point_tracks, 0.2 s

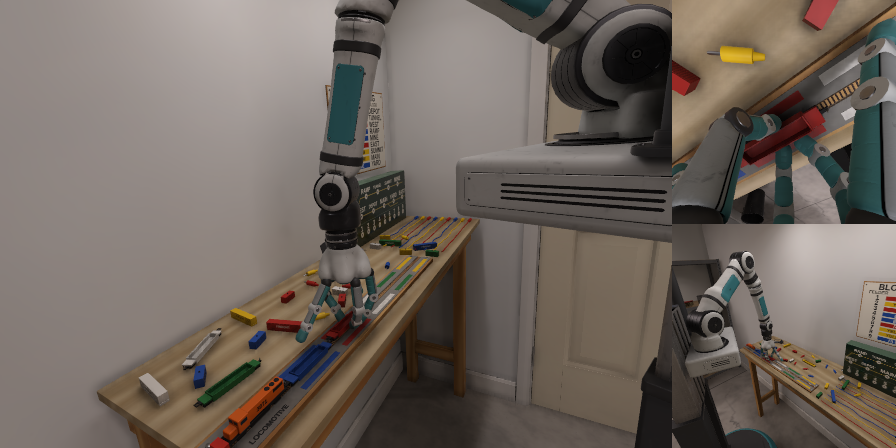R 27 184 671, 10 97 22, 84 4 -54, 21, tips 0 -18 147, 104 -34 136, 11 15 147, -11 15 146, -108 -35 134. Base. Camera 370, -9 -97 -24
0: (342.8, 258.8, 0.644)
1: (339.7, 314.5, 0.682)
2: (357.6, 318.4, 0.660)
3: (0.000, -0.018, 0.147)
4: (0.104, -0.034, 0.136)
5: (0.011, 0.015, 0.147)
6: (-0.011, 0.015, 0.146)
7: (-0.108, -0.035, 0.134)
base: (0.000, 0.000, 0.000)

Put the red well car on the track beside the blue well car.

0: (343.0, 259.6, 0.645)
1: (343.1, 316.0, 0.678)
2: (354.5, 318.5, 0.664)
3: (0.000, -0.015, 0.145)
4: (0.108, -0.035, 0.133)
5: (0.011, 0.013, 0.146)
6: (-0.011, 0.012, 0.145)
